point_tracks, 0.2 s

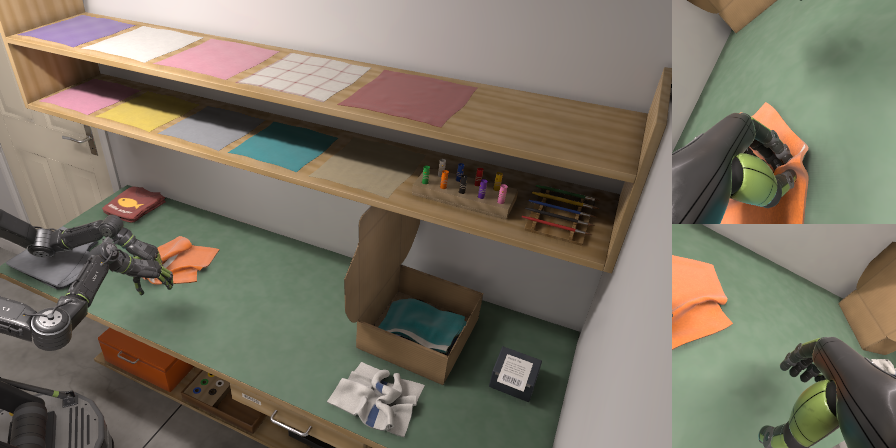R -596 206 1877, 6 80 60, 89 -32 33, 69, tips 15 5 124, 21 89 126, 4 89 125, -13 89 121, -28 92 108. L -677 183 2084, 4 83 56, -99 -4 13, 2, tips 16 -41 122, 21 -58 125, 4 -58 125, -13 -53 122, -28 -55 109. Base. Camera 1384, 0 -82 -58
0: (143.8, 258.0, 1.805)
1: (139.8, 290.7, 1.862)
2: (166.8, 281.0, 1.892)
3: (0.015, 0.005, 0.124)
4: (0.021, 0.089, 0.126)
5: (0.004, 0.089, 0.125)
6: (-0.013, 0.089, 0.121)
7: (-0.028, 0.092, 0.108)
10: (141.8, 246.7, 2.017)
11: (146.4, 273.0, 2.086)
12: (152.1, 273.3, 2.083)
13: (0.016, -0.041, 0.122)
14: (0.021, -0.058, 0.125)
15: (0.004, -0.058, 0.125)
16: (-0.013, -0.053, 0.122)
17: (-0.028, -0.055, 0.109)
base: (0.000, 0.000, 0.000)

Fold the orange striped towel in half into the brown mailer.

0: (143.8, 258.0, 1.805)
1: (139.8, 290.7, 1.862)
2: (166.9, 281.0, 1.892)
7: (-0.028, 0.091, 0.109)
10: (135.2, 251.6, 1.993)
11: (140.2, 278.0, 2.061)
12: (145.6, 278.4, 2.059)
13: (0.017, -0.054, 0.117)
14: (0.020, -0.048, 0.122)
15: (0.004, -0.054, 0.123)
16: (-0.013, -0.053, 0.121)
17: (-0.028, -0.056, 0.109)
